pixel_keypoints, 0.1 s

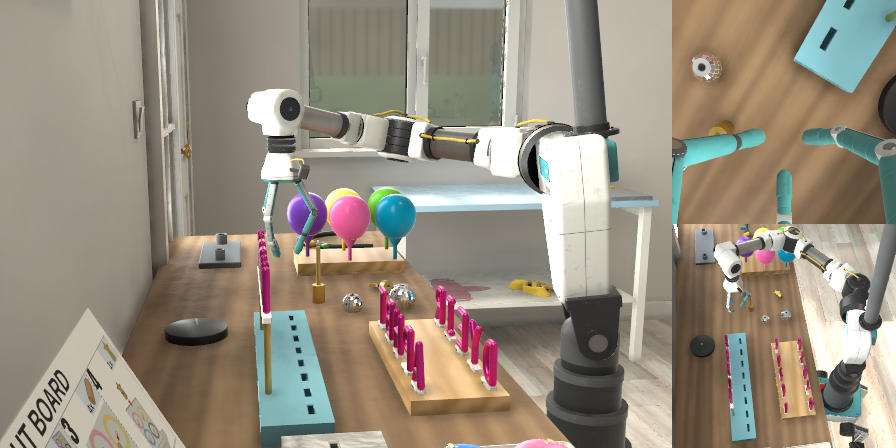R -110 52 1634, 1 98 18, -99 3 -11, 42, tips 0 -28 200, 23 13 199, -23 14 199. Base. Camera 493, 0 -98 -19

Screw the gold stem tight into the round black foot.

R468424523484507523452508522t500497500i503502500m497502500 B500500500
